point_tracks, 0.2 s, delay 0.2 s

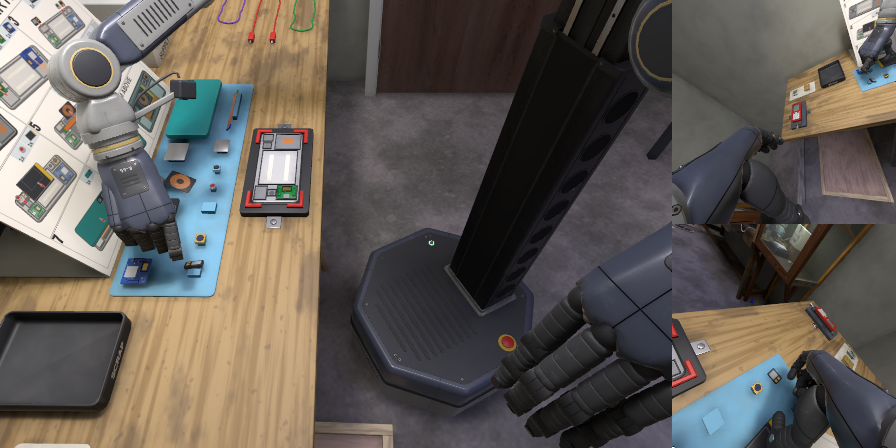R -235 18 645, -1 56 83, 43 75 -50, 30, tips 16 16 107, 16 79 108, 6 44 74, -10 40 66, -22 39 59. L 169 85 313, 1 59 81, 89 -37 26, 96, tips 15 12 123, 21 -106 124, 4 -106 125, -13 -107 122, -28 -104 102. Base. Camera 1420, -1 -59 -81
0: (142.4, 182.5, 0.545)
1: (167.5, 222.2, 0.658)
2: (176.0, 249.1, 0.632)
3: (0.016, 0.016, 0.107)
4: (0.016, 0.079, 0.108)
5: (0.006, 0.044, 0.074)
6: (-0.010, 0.040, 0.066)
7: (-0.022, 0.039, 0.059)
10: (684.2, 251.7, 0.216)
11: (637.4, 309.6, 0.328)
12: (511.8, 382.5, 0.298)
13: (0.015, 0.012, 0.123)
14: (0.021, -0.106, 0.124)
15: (0.004, -0.106, 0.125)
16: (-0.013, -0.107, 0.122)
17: (-0.028, -0.104, 0.102)
base: (0.000, 0.000, 0.000)

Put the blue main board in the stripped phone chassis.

0: (96.2, 207.9, 0.533)
1: (137.9, 245.4, 0.645)
2: (128.3, 276.3, 0.615)
4: (0.016, 0.078, 0.108)
7: (-0.021, 0.039, 0.059)
10: (683.6, 252.1, 0.216)
11: (637.0, 310.0, 0.328)
12: (511.4, 382.9, 0.298)
